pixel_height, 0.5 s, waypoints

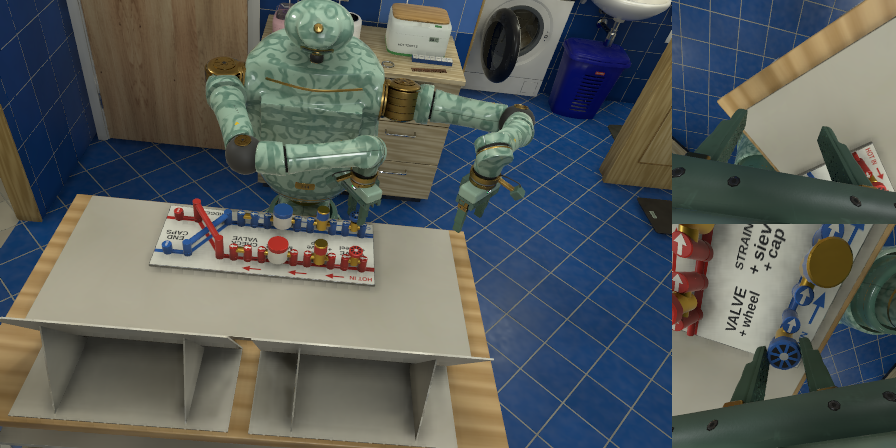R 157 950 1051, 0 100 1, -55 -1 84, 34. L 425 872 983, 1 100 0, -73 1 -68, 79. Base. Camera 1045, 7 68 73, 99 -11 0

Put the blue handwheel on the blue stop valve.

R355219077500500500489 L468218173 B500500500
